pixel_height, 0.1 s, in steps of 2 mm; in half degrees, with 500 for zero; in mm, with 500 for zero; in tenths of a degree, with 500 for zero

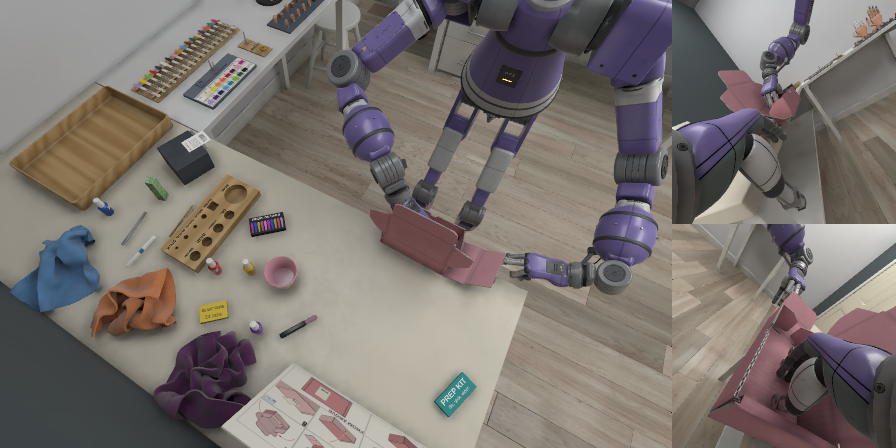R 188 902 454, -8 98 -16, 79 -4 -61, 25, tips 15 27 124, 24 68 125, 7 68 125, -10 40 66. L 455 933 362, -45 88 14, 84 47 -25, 85, tips 15 2 125, 24 -95 126, 7 -101 125, -10 -40 66. Base. Camera 1700, -2 88 48, 100 2 0

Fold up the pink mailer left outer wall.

R406236391501500500519t504483502i501505501m500500500r500500500 L502267383500501500501t500500500i500500500m500501500r500500500 B500500500
